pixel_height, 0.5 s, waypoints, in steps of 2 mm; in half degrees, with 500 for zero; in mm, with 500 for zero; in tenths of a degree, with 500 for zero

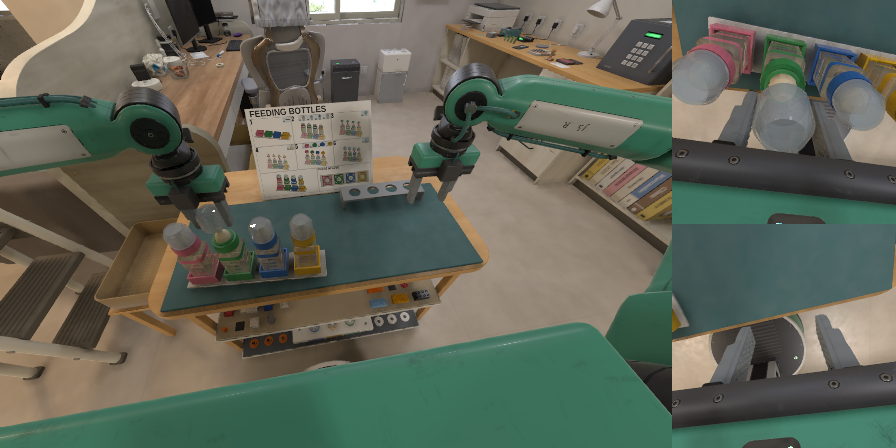R 203 343 373, 0 100 1, 100 0 10, 61. L -256 354 308, 1 100 -1, 99 0 11, 51. Base. Camera 1283, 0 76 64, 100 0 0

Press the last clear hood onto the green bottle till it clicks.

R425195469 L221232443499500499489 B500500500
